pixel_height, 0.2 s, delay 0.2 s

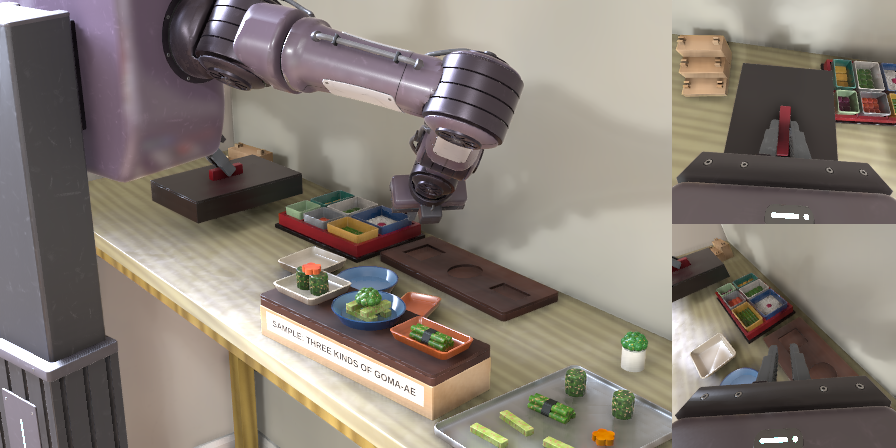R 119 615 1633, -7 62 78, 100 0 8, 17. L -226 628 1937, 48 79 38, 62 0 -78, 15. Base. Camera 733, -1 36 93, 100 3 0

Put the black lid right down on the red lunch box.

R419211118 L240153133500524500485 B500500500
